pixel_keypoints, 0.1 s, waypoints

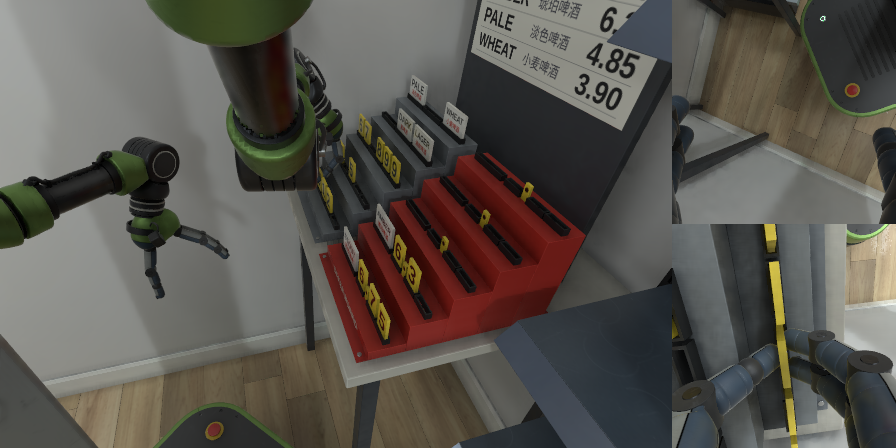R -37 -117 915, -7 83 55, -96 9 -25, 0, tips 0 -9 145, 12 7 146, -12 8 146. L -297 96 800, 43 78 46, -82 55 -15, 126, tips 0 75 145, 12 -74 147, -12 -74 147. Base. Camera 549, 1 -78 -62

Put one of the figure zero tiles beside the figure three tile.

R488294421490378428480378428t500514493i500489495m500489495 L317501499324599499386539499 B500500500
